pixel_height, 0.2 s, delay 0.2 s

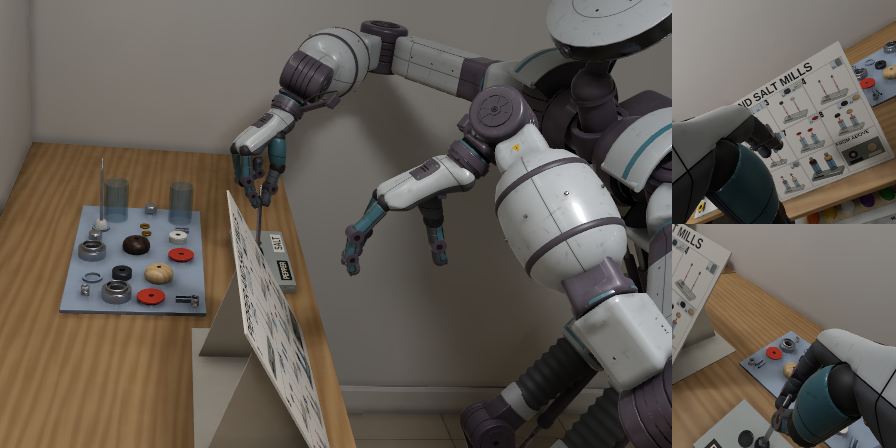R -60 650 1495, 12 97 -20, -85 0 -52, 0, tips 22 48 152, 25 69 155, 9 56 79. L 164 557 1125, 0 100 0, 95 0 31, 119, tips 22 14 152, 30 -130 154, 6 -130 154. Base. Camera 809, 6 42 91, 99 -13 0

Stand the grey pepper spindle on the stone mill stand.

R260199159t503515495i502484494m500499501 L396256252 B500500500
